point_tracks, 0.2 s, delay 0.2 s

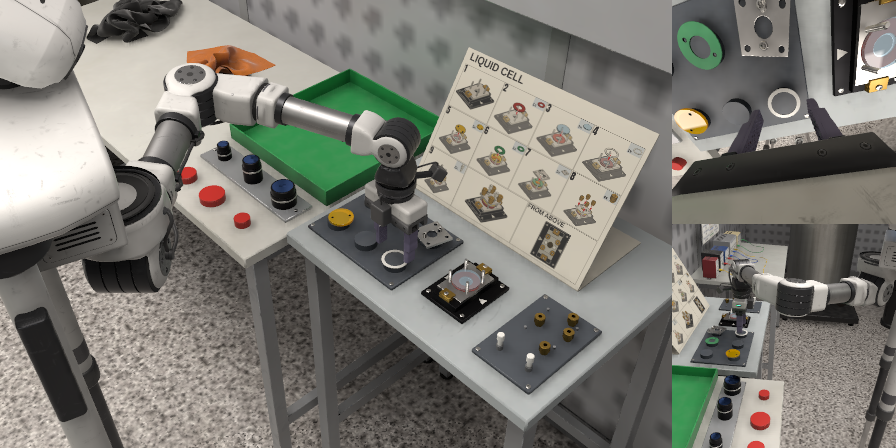R 107 39 1421, 4 76 65, 64 48 -60, 62. Base. Camera 1006, -4 -76 -64
0: (394.8, 192.0, 1.343)
1: (378.9, 233.4, 1.445)
2: (410.2, 255.8, 1.396)
base: (0.000, 0.000, 0.000)

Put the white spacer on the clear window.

0: (394.5, 201.9, 1.357)
1: (378.8, 242.1, 1.459)
2: (409.7, 264.7, 1.409)
